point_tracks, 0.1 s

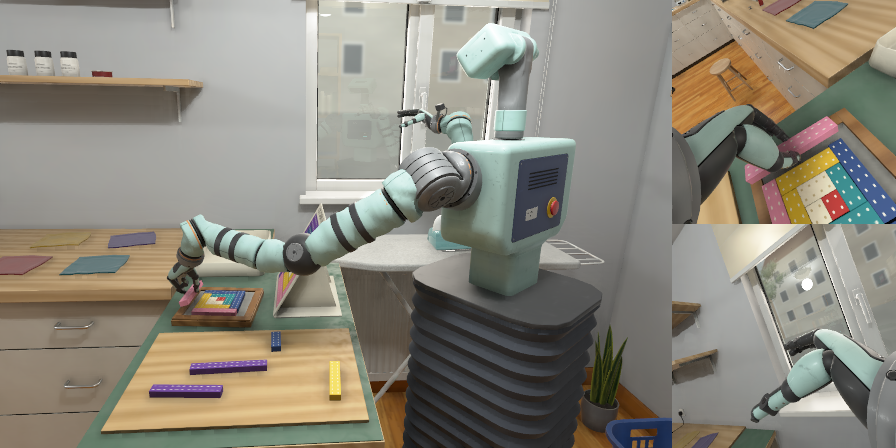R 220 -354 1491, -97 13 18, 6 -61 79, 81, tips 13 -10 103, 18 89 104, 3 90 105. L -385 176 1171, 23 78 58, 97 -24 -6, 8, tips 13 -26 104, 12 -55 105, 5 -38 53. Base. Camera 551, 2 -96 -27
0: (436.0, 112.2, 1.469)
1: (400.8, 125.0, 1.452)
2: (399.2, 112.4, 1.531)
3: (0.013, -0.010, 0.103)
4: (0.018, 0.089, 0.104)
5: (0.003, 0.090, 0.105)
10: (169.8, 256.0, 1.101)
11: (195.0, 288.1, 1.170)
12: (185.1, 290.5, 1.171)
13: (0.013, -0.026, 0.104)
14: (0.012, -0.055, 0.105)
15: (0.005, -0.038, 0.053)
base: (0.000, 0.000, 0.000)

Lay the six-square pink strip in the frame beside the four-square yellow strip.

0: (436.2, 112.2, 1.469)
1: (400.9, 125.0, 1.451)
2: (399.4, 112.3, 1.530)
10: (169.5, 258.7, 1.106)
11: (193.4, 290.8, 1.175)
12: (186.3, 292.5, 1.176)
13: (0.014, -0.040, 0.100)
14: (0.014, -0.042, 0.101)
